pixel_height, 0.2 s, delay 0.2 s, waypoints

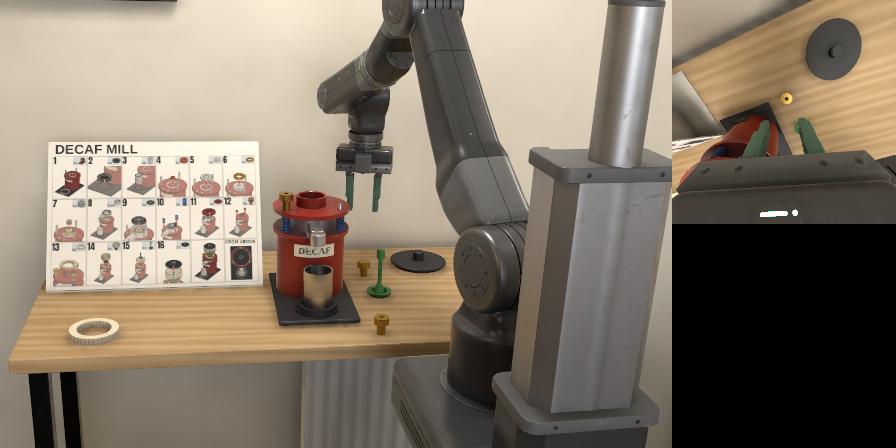R 70 494 1615, 0 100 -1, 99 0 -12, 40. Base. Camera 652, 1 32 95, 100 -3 0

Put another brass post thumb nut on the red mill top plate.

R364243070500487500500 B500500499
